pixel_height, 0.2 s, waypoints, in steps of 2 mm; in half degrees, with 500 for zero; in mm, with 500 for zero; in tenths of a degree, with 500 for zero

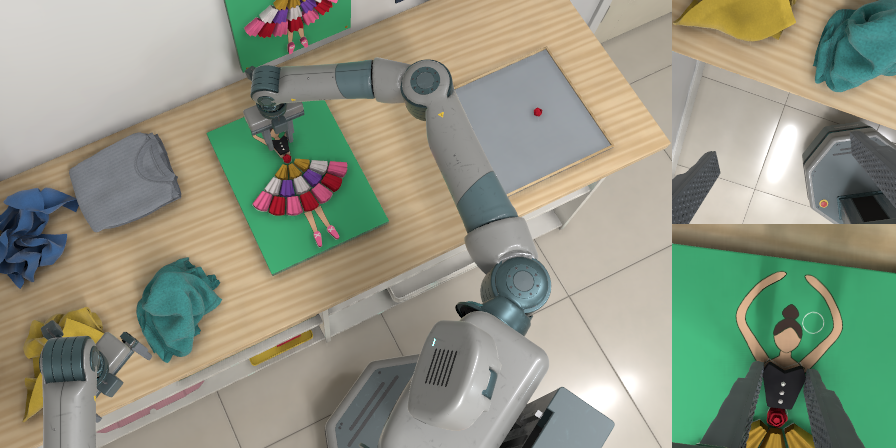R -158 1636 808, 1 100 0, 91 -1 41, 40. L -413 1375 185, 0 100 0, 59 0 81, 128. Base. Camera 2479, -1 94 34, 100 1 0

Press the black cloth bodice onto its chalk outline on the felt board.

R279141418500500500494 L119384552500500500500 B500500500
